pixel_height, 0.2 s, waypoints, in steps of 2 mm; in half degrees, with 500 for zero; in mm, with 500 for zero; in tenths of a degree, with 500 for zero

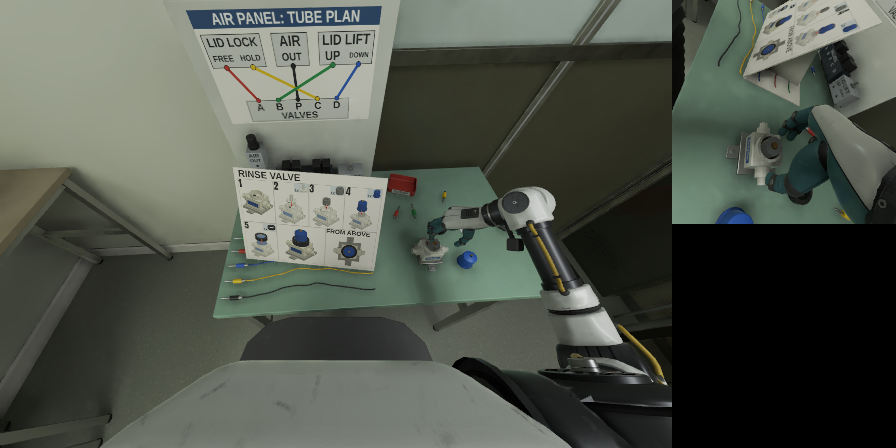R 323 579 336, 0 100 0, -93 0 36, 56, tips 15 11 124, 24 82 126, 6 83 125, -10 40 66, -21 39 59. Base. Camera 1533, 0 83 56, 100 0 0

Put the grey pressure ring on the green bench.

R437238473500500500501t500500500i500500500m500500500r500500500l500500500 B500500500
